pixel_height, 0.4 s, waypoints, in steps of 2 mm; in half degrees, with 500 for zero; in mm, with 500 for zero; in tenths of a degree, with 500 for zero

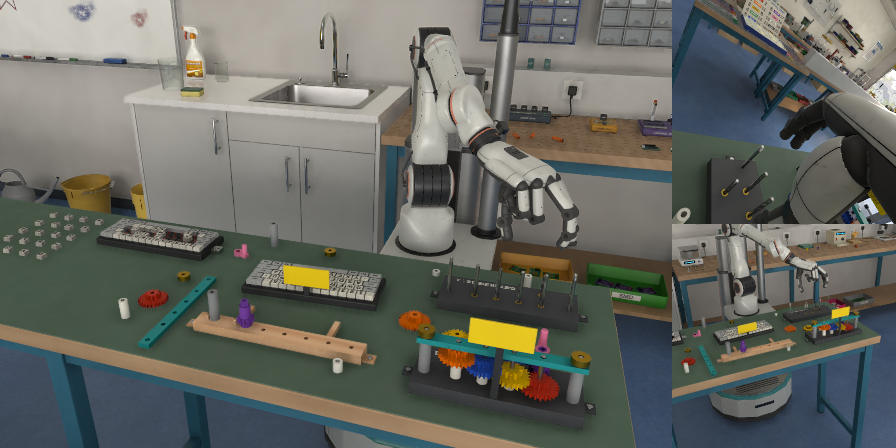R 386 499 1040, 14 97 -21, 62 -26 -74, 108, tips 22 3 177, 33 135 178, 9 131 178, -14 57 94, -31 55 85. Base. Camera 1513, 0 41 91, 100 0 0

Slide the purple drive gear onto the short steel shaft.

R487239506503515503463t500519500i500480500m500480500r500500500l500500500 B500500500
